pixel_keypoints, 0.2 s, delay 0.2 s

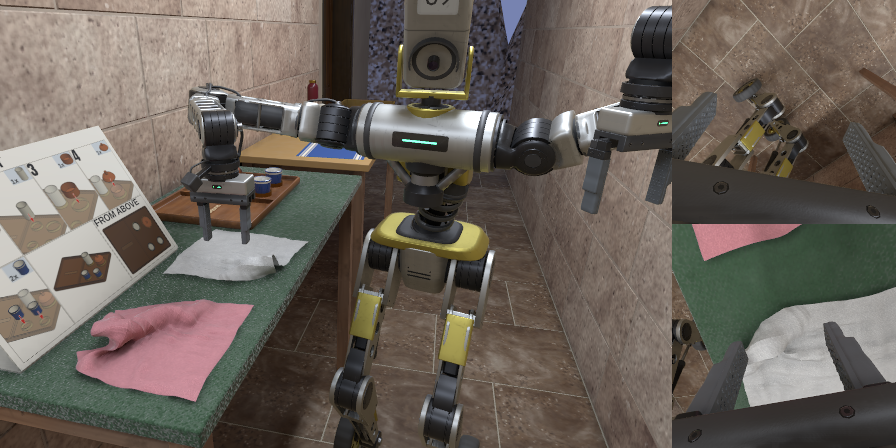R -213 22 918, -1 92 38, -98 -8 15, 67. L 392 -34 642, -2 93 38, -94 12 -33, 110. Base. Camera 480, 1 -92 -38

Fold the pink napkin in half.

R385427500 L808327500 B612500500
